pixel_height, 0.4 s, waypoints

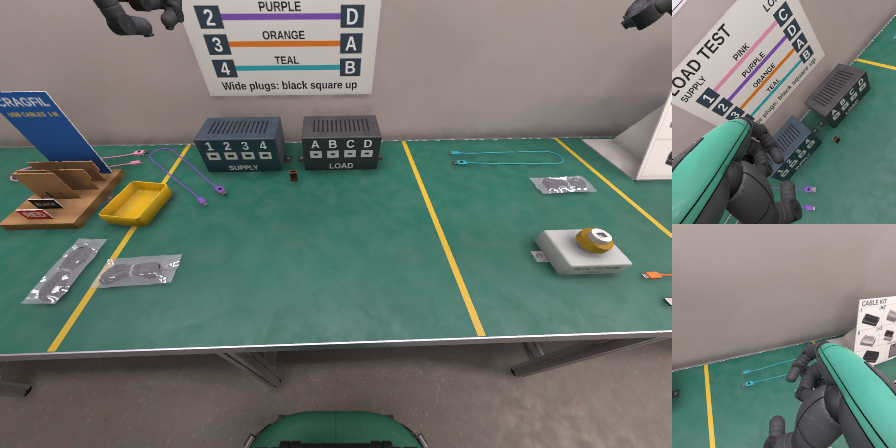R 335 63 358, -34 90 26, 62 0 78, 26, tips 16 17 107, 17 73 108, 6 43 74, -10 40 66, -22 39 59. L -201 69 341, 1 100 -1, -24 -1 -97, 11, tips 18 -28 107, 18 -65 107, 6 -43 74, -10 -40 66, -21 -39 60. Base. Head 0 35. Camera 388, 0 76 65, 100 0 0

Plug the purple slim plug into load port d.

R620025325500500500489t500508498i501490498m500500499r500500499l501500500 L173108228494516482501t500500500i500500500m500500500r500499500l501500500 B500500500
